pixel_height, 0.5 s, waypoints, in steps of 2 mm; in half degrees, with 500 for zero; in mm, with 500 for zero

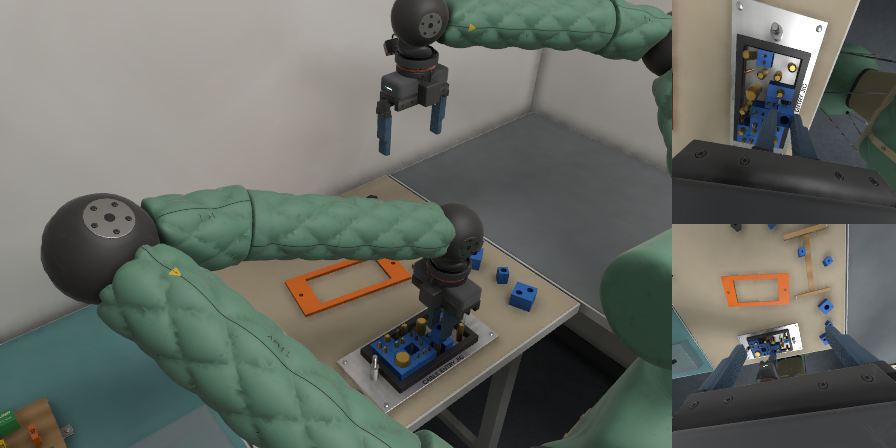R 125 511 909, 0 100 0, 80 0 60, 110. L 169 762 695, 0 100 0, 59 0 -81, 20. Camera 1653, -1 61 79, 100 1 0

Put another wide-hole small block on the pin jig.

R410136571500500500500 L438334434501500500480
